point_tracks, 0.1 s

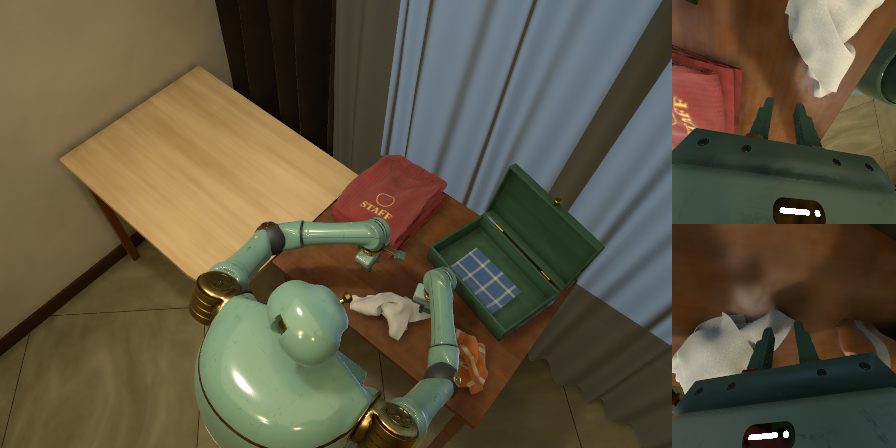R 289 275 1702, -2 54 84, 93 33 -18, 29. L 112 123 1666, 4 47 88, -62 71 -35, 29. Base. Camera 1615, 2 -54 -84
0: (433.3, 294.0, 1.601)
1: (419.3, 307.5, 1.706)
2: (434.1, 313.0, 1.697)
10: (371.8, 246.0, 1.561)
11: (366.5, 268.8, 1.658)
12: (375.9, 257.2, 1.675)
base: (0.000, 0.000, 0.000)

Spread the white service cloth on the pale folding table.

0: (432.3, 296.1, 1.611)
1: (418.5, 309.3, 1.717)
2: (433.2, 314.8, 1.708)
10: (371.8, 246.0, 1.560)
11: (366.4, 268.8, 1.657)
12: (375.8, 257.2, 1.675)
